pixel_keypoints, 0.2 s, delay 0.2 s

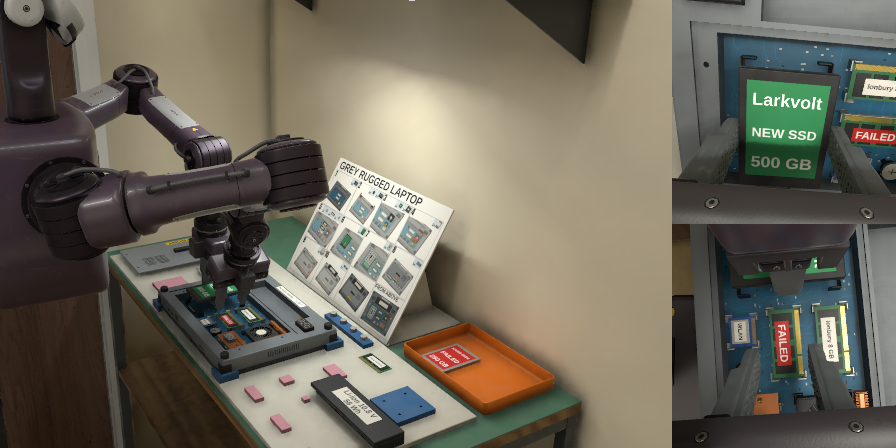R -208 150 1536, -23 71 66, 85 -18 49, 37. L -256 131 1627, -2 93 36, 52 31 -79, 69. Base. Camera 1564, 1 -93 -36

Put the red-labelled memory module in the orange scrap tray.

R405552502 L376513501386603503371583498 B500500500
